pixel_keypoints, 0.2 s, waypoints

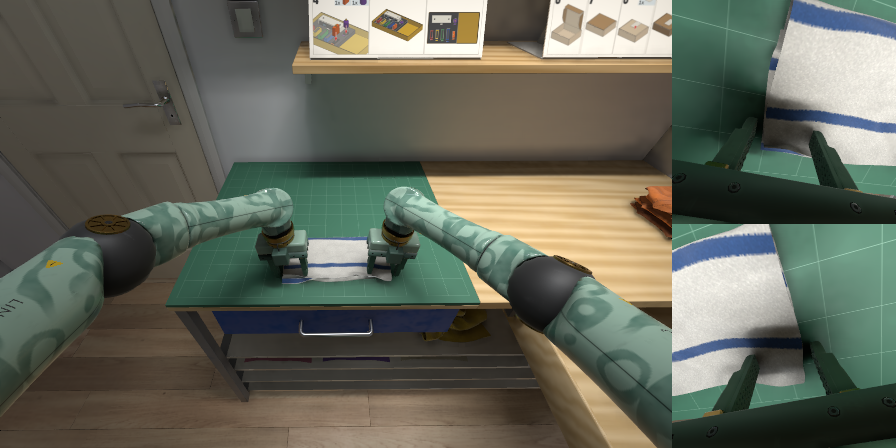R 120 115 720, -10 73 68, 99 8 7, 60. L -113 119 717, 9 73 68, 100 -7 -5, 60. Base. Head 0 43. Camera 1371, 0 -73 -68

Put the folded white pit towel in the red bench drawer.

R557518503531566503558569503 L445520504470568503442571503 B500500500 E500500
